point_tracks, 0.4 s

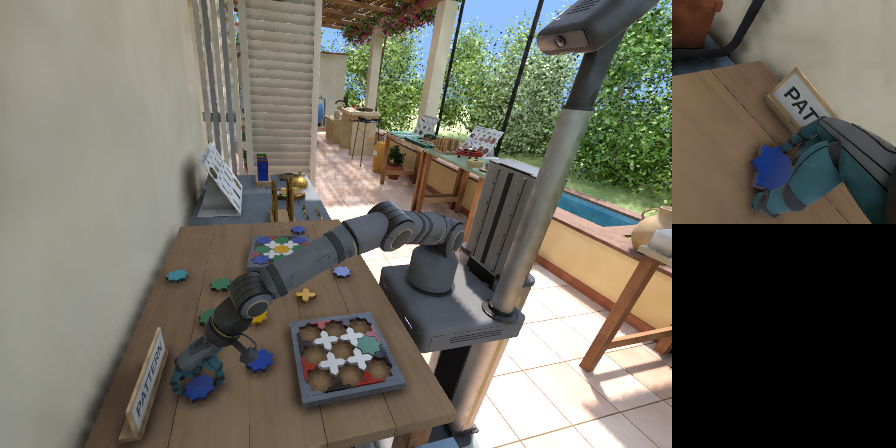R -261 307 582, -7 90 44, -96 7 -29, 40, tips 13 4 104, 12 75 105, 5 37 62. Base. Camera 561, 7 -90 -43
0: (189.3, 337.8, 0.530)
1: (214.8, 380.5, 0.590)
2: (181.0, 387.4, 0.573)
3: (0.013, 0.004, 0.104)
4: (0.012, 0.075, 0.105)
5: (0.005, 0.037, 0.062)
base: (0.000, 0.000, 0.000)

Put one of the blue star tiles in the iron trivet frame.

0: (189.3, 338.0, 0.530)
1: (212.2, 381.2, 0.589)
2: (183.7, 387.0, 0.575)
3: (0.013, 0.011, 0.104)
4: (0.012, 0.070, 0.105)
